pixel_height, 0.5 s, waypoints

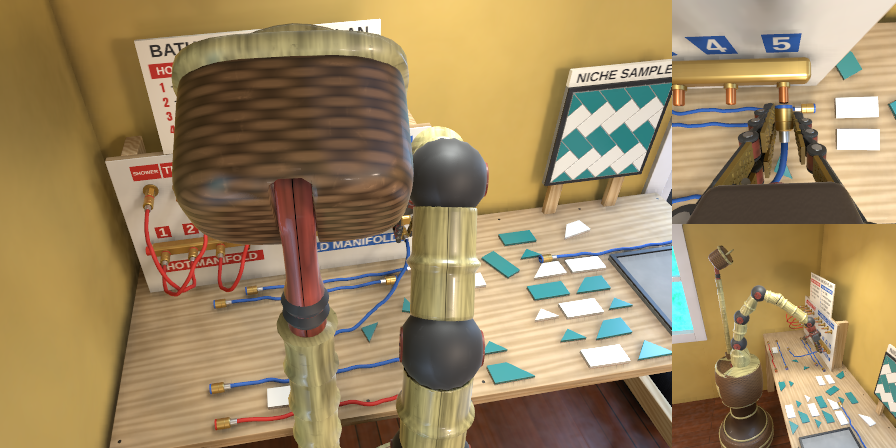R 148 883 1070, -7 93 37, 98 0 18, 22. Base. Camera 1057, -2 62 78, 100 3 0

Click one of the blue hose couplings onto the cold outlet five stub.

R403228175500500500479
